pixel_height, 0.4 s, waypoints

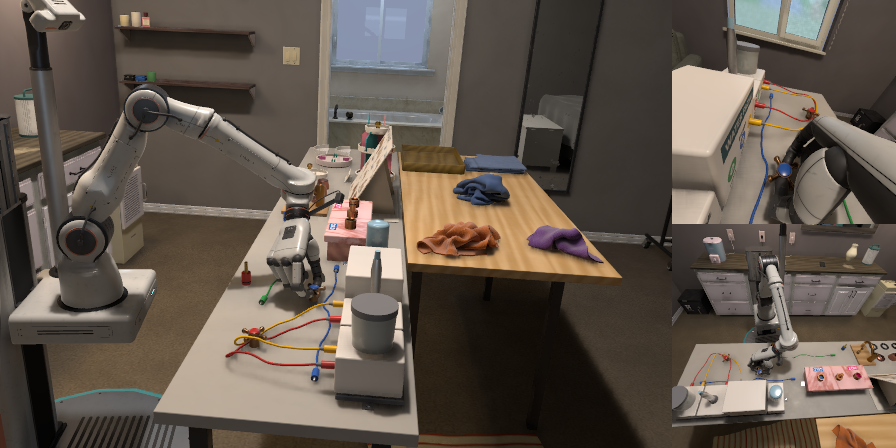R -29 653 1291, 33 93 -14, -39 0 -92, 9, tips 24 44 154, 25 86 157, 9 62 90, -14 59 81, -31 59 73. Base. Camera 672, 1 34 94, 100 -4 0

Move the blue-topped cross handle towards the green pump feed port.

R312297014500500500501t500499500i500501500m500499501r500500501l500500501 B500500500
